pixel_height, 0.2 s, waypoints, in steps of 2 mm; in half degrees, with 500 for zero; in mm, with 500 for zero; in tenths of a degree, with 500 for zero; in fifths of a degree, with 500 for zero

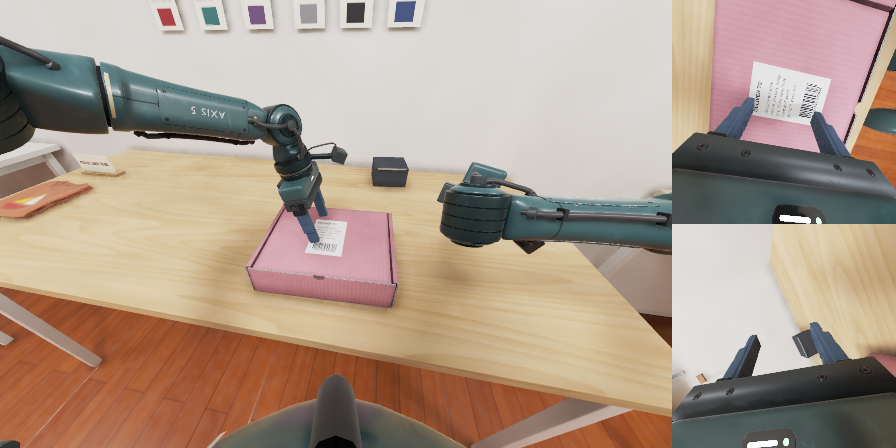R 258 222 376, 49 35 80, -27 93 -24, 70. L -39 301 388, 27 96 -2, -16 2 -99, 79. Base. Head 0 38. Camera 1187, 0 62 79, 100 0 0

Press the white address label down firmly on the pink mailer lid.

R468194482 L314215452503501493502 B500500500 E500501
